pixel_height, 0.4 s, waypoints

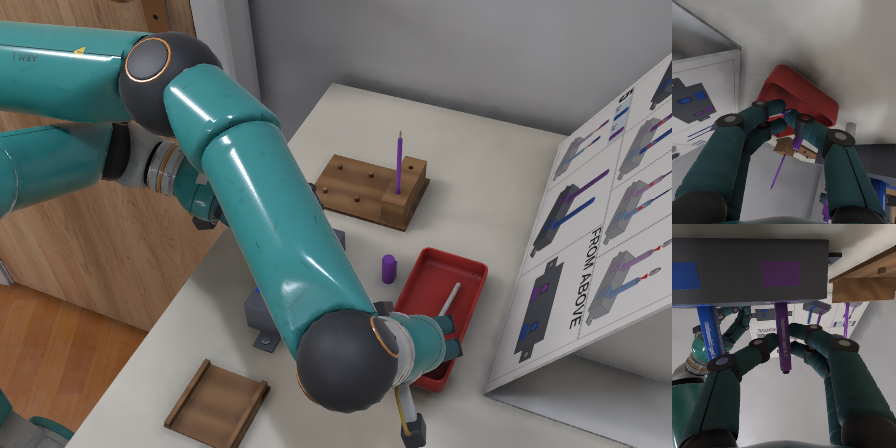R -52 557 543, 93 25 -27, 28 0 96, 8, tips 0 -13 145, 12 12 146, -12 11 146. L 69 602 406, 32 76 57, -93 37 2, 0, tips 0 8 145, 12 -6 147, -12 -3 145. Camera 638, -2 72 69, 100 3 0

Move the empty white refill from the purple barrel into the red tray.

R307218081500500500492t500516493i500490496m500487494 L421341035500500500504t500505500i500495500m500495500
